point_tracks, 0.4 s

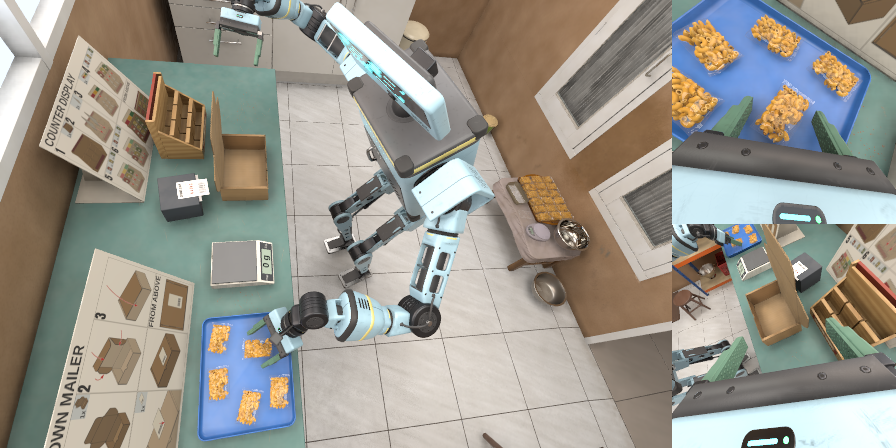R -306 -513 1006, -20 96 19, -98 -18 -11, 110. L -208 335 888, -74 58 36, -48 -81 33, 84. Base. Camera 987, 18 -46 -87
0: (241.2, 13.7, 0.983)
1: (256.6, 60.9, 1.013)
2: (213.9, 50.8, 0.999)
10: (288.5, 325.8, 0.846)
11: (250.7, 328.9, 0.905)
12: (266.1, 364.7, 0.872)
base: (0.000, 0.000, 0.000)

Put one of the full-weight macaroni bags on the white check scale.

0: (241.2, 13.6, 0.983)
1: (256.6, 60.9, 1.013)
2: (213.8, 50.7, 0.998)
10: (288.5, 326.1, 0.849)
11: (253.0, 334.5, 0.903)
12: (263.7, 359.3, 0.879)
